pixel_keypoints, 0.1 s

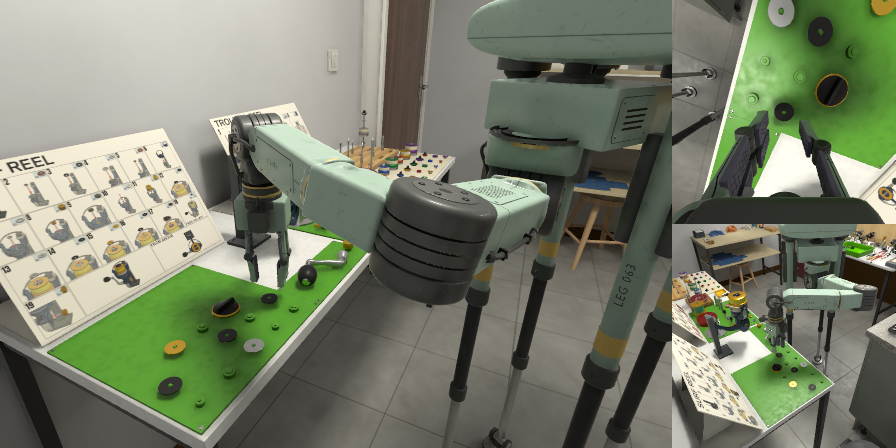R -123 87 713, 0 91 41, -100 -3 6, 39. Base. Camera 431, 1 -91 -41

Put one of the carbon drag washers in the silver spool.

R427490500448582500416580500 B500500500
